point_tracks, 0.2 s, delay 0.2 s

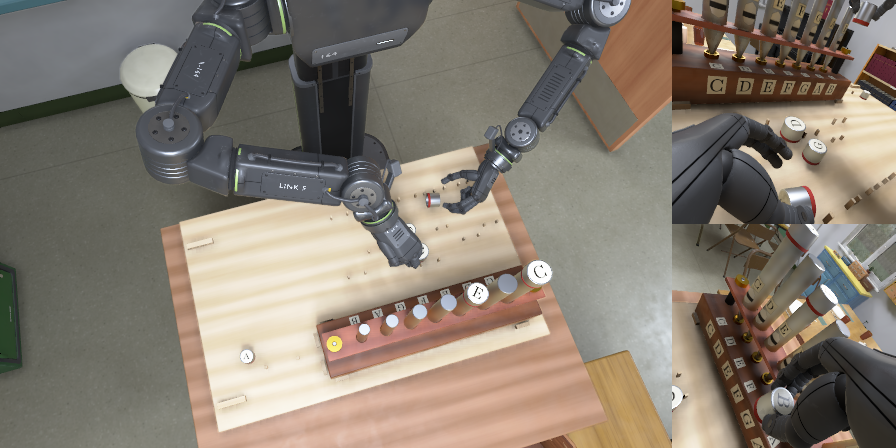R 119 50 935, 1 33 94, 72 65 -23, 18, tips 12 24 104, 20 55 105, 6 54 105, -8 36 47, -18 35 43. L 253 -70 1144, -84 17 52, -5 -97 24, 45, tips 12 -10 104, 20 -68 105, 5 -68 105, -9 -34 55, -18 -33 50. Base. Camera 1133, -1 -33 -94
0: (407.7, 229.4, 0.821)
1: (391.6, 243.2, 0.939)
2: (407.0, 256.8, 0.930)
3: (0.012, 0.024, 0.104)
4: (0.020, 0.055, 0.105)
5: (0.006, 0.054, 0.105)
6: (-0.008, 0.036, 0.047)
7: (-0.018, 0.035, 0.043)
10: (499.5, 180.9, 1.082)
11: (444.8, 178.7, 1.152)
12: (447.9, 206.1, 1.137)
13: (0.012, -0.010, 0.104)
14: (0.020, -0.068, 0.105)
15: (0.005, -0.068, 0.105)
16: (-0.009, -0.034, 0.055)
17: (-0.018, -0.033, 0.050)
base: (0.000, 0.000, 0.000)

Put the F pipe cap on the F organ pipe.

0: (380.6, 276.6, 0.747)
1: (369.8, 287.8, 0.863)
2: (380.0, 297.3, 0.857)
3: (0.014, 0.044, 0.097)
4: (0.018, 0.046, 0.102)
5: (0.005, 0.045, 0.101)
6: (-0.009, 0.035, 0.047)
7: (-0.018, 0.034, 0.043)
10: (499.4, 181.1, 1.082)
11: (444.7, 178.9, 1.152)
12: (447.8, 206.1, 1.137)
14: (0.020, -0.069, 0.105)
17: (-0.017, -0.033, 0.050)
